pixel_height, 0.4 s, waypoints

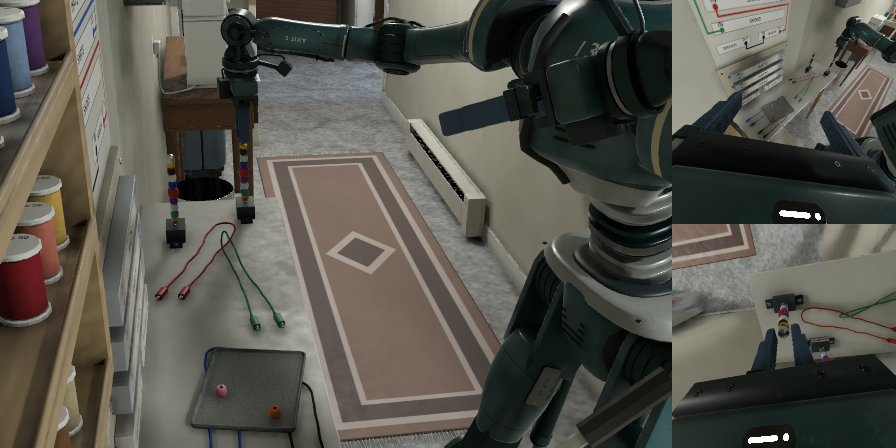R -175 544 1547, 0 100 1, 25 1 -97, 21. L 148 233 731, -68 43 60, 69 9 72, 110. Base. Camera 719, 1 43 90, 100 -2 0

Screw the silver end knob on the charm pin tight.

R242132176500443500500 B500500500
